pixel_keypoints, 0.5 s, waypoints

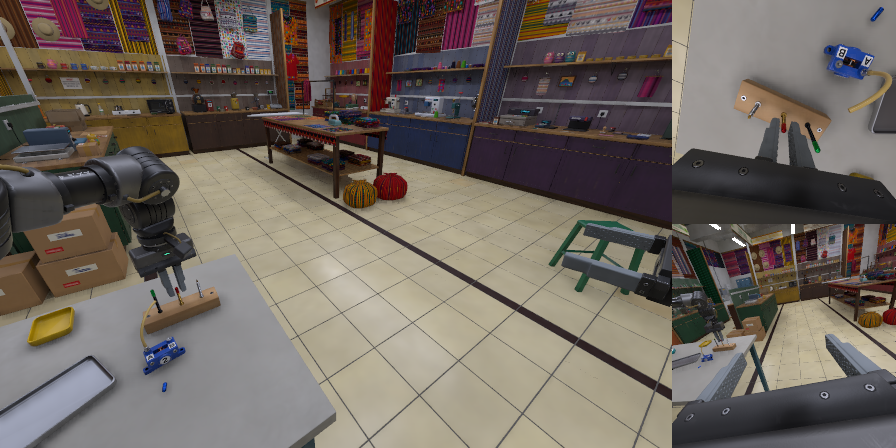R 375 32 402, -64 -29 72, 77 -34 55, 110. L -375 150 627, 0 89 46, -69 33 -64, 14. Base. Camera 500, 0 -89 -46

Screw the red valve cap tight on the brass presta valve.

R868582500 L325529500337593520345594482 B500500500
